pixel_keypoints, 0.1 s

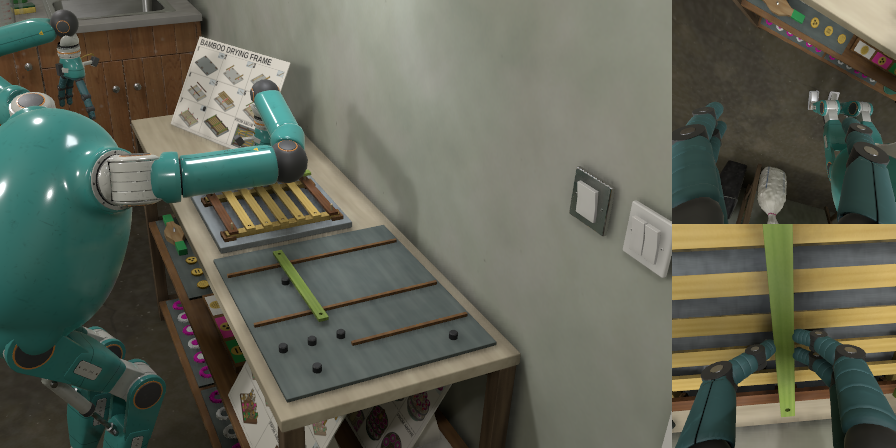R -185 -126 2069, -3 85 52, -38 -49 78, 16, tips 0 -16 144, 12 16 146, -12 16 146. L -720 -326 2179, 0 87 49, 70 35 -62, 126, tips 0 75 145, 12 -74 147, -12 -74 147. Base. Camera 958, 0 -88 -48

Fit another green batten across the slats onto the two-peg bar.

R429372503431436505429431500t500526487i500479491m500480491 L237263500 B500500500
